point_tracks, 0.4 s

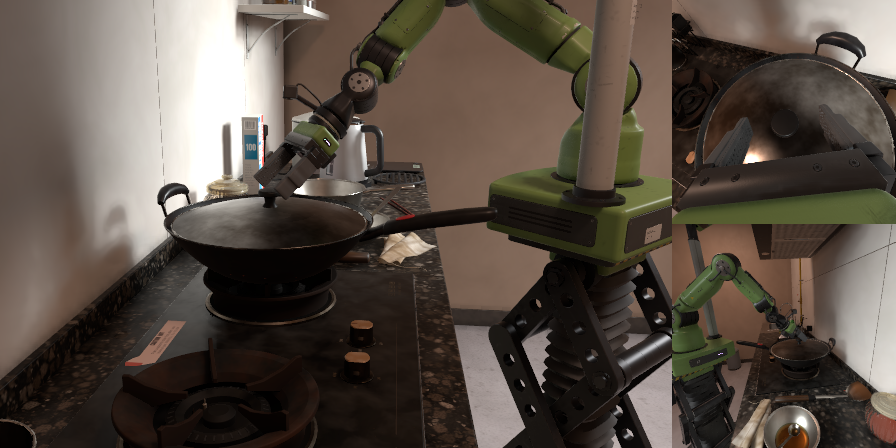R -107 -70 1120, -67 73 -12, -43 -25 87, 94. Camera 450, 1 -96 -27
0: (319.5, 132.1, 1.135)
1: (284.6, 188.9, 1.071)
2: (261.5, 175.9, 1.170)

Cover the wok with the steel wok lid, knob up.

0: (343.1, 85.3, 1.133)
1: (309.6, 139.4, 1.068)
2: (284.3, 130.7, 1.167)
